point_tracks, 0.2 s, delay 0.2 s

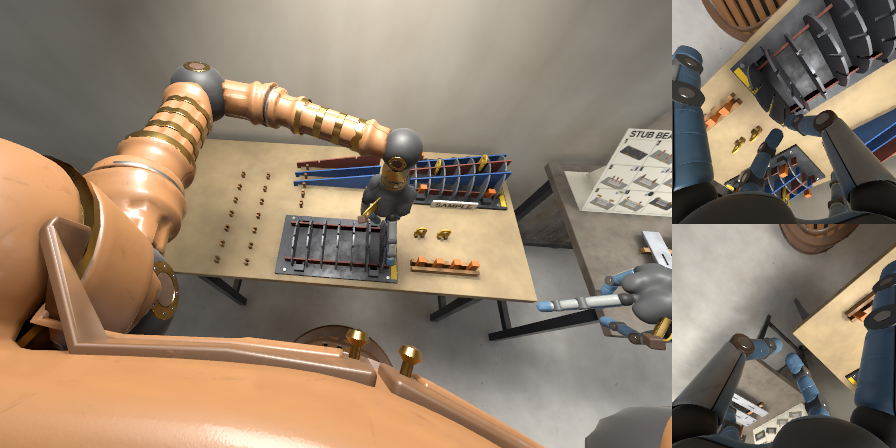R 593 194 598, 0 47 88, 6 -88 47, 14, tips 0 -17 179, 144 0 159, 0 17 179, -143 0 160. L 138 -14 791, 2 48 88, -100 6 -1, 12, tips 0 16 178, 134 0 167, 0 -16 179, -133 0 168. Base. Head 17 62. Camera 868, 0 -47 -88
0: (662.4, 299.0, 0.493)
1: (607.7, 319.5, 0.590)
2: (601.4, 303.4, 0.606)
3: (0.000, -0.017, 0.179)
4: (0.144, 0.000, 0.159)
5: (0.000, 0.017, 0.179)
6: (-0.143, 0.000, 0.160)
10: (388.5, 194.7, 0.686)
11: (376.9, 218.5, 0.791)
12: (387.7, 217.8, 0.791)
13: (0.000, 0.016, 0.178)
14: (0.134, 0.000, 0.167)
15: (0.000, -0.016, 0.179)
16: (-0.133, 0.000, 0.168)
base: (0.000, 0.000, 0.000)
head: (0.297, 1.075)

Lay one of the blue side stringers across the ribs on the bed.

0: (661.5, 298.3, 0.493)
1: (607.2, 319.1, 0.590)
2: (600.8, 302.7, 0.607)
3: (0.000, -0.018, 0.179)
4: (0.147, 0.000, 0.156)
6: (-0.147, 0.000, 0.156)
10: (366.9, 171.9, 0.739)
11: (362.1, 199.6, 0.840)
12: (370.9, 194.4, 0.847)
13: (0.000, 0.017, 0.178)
14: (0.145, 0.000, 0.158)
15: (0.000, -0.016, 0.178)
16: (-0.145, 0.000, 0.158)
head: (0.296, 1.075)
